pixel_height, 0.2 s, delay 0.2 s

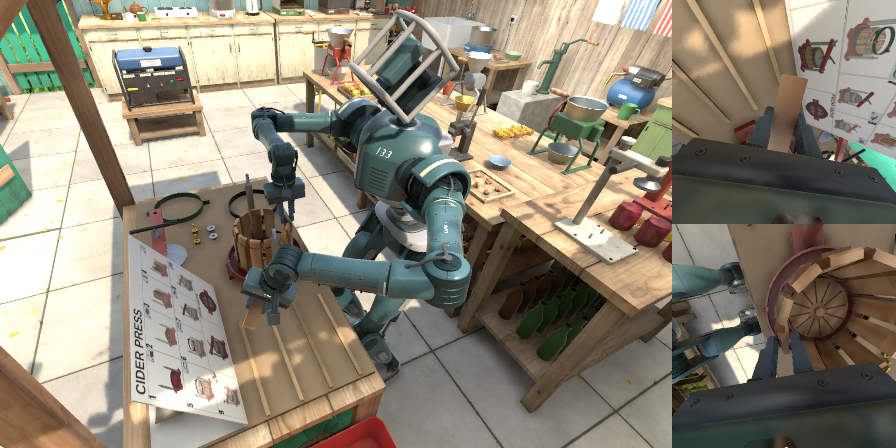R -120 667 827, 2 100 -6, -90 0 -43, 19. L -159 691 516, -41 90 17, -90 -42 6, 29. Base. Camera 846, 3 64 77, 100 -5 0

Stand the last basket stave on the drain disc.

R273212231483536481508 L248272209551441503491 B500500500
